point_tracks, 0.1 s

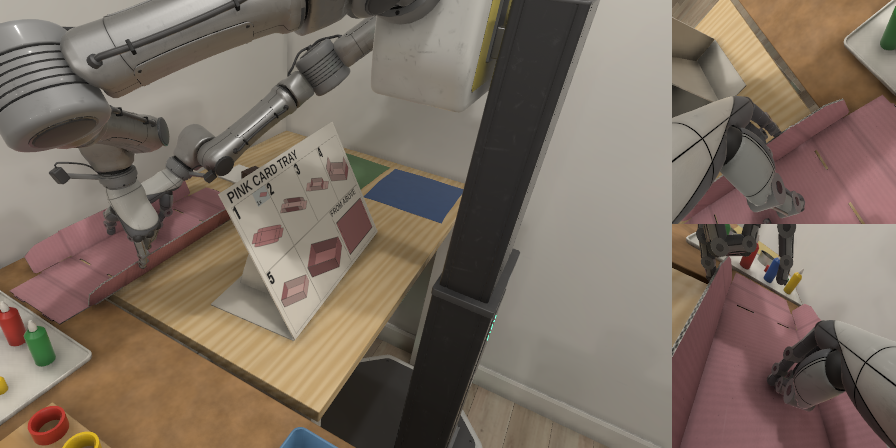R -433 15 1053, -19 87 46, -79 14 -60, 0, tips 19 52 130, 29 52 134, 6 50 133, -11 55 131. L -423 45 895, -46 55 70, -73 -68 5, 53, tips 11 -5 134, 16 -100 136, 7 -47 80, -11 -44 71. Base. Camera 630, 7 -84 -54
0: (151.8, 183.3, 0.998)
1: (155.9, 228.9, 1.059)
2: (147.2, 230.2, 1.047)
3: (0.019, 0.052, 0.130)
4: (0.029, 0.052, 0.134)
5: (0.006, 0.050, 0.133)
6: (-0.011, 0.055, 0.131)
10: (133.0, 211.1, 0.812)
11: (111.7, 233.1, 0.897)
12: (137.3, 257.6, 0.893)
13: (0.011, -0.005, 0.134)
14: (0.016, -0.100, 0.136)
15: (0.007, -0.047, 0.080)
16: (-0.011, -0.044, 0.071)
base: (0.000, 0.000, 0.000)

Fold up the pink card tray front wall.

0: (153.2, 186.6, 1.001)
1: (157.8, 231.7, 1.063)
2: (149.1, 233.1, 1.051)
3: (0.024, 0.071, 0.120)
4: (0.022, 0.040, 0.128)
5: (0.006, 0.046, 0.130)
6: (-0.011, 0.056, 0.131)
10: (128.9, 203.1, 0.820)
11: (108.7, 229.0, 0.902)
12: (130.1, 249.9, 0.898)
13: (0.010, -0.002, 0.134)
14: (0.015, -0.094, 0.137)
